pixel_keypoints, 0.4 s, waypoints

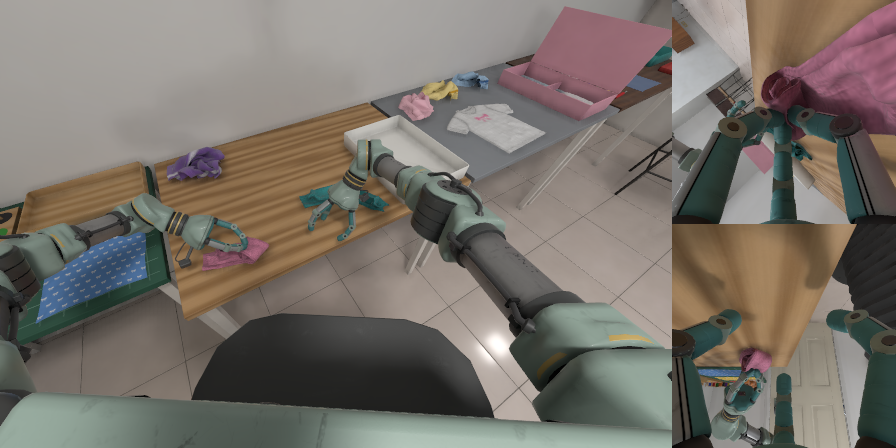R -30 7 743, -48 76 45, 13 56 -81, 89, tips 0 -53 147, 46 26 146, -46 26 147. L -266 59 714, 81 36 45, -58 50 64, 1, tips 0 12 146, 6 -4 146, -5 -4 146. Base. Head 3 52. Camera 1425, 0 -62 -79

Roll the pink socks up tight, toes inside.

R509453500487486505491520495t500500500i500501500m500501500 L359508499403532500404529508t500490495i489507493m511507493 B500500500
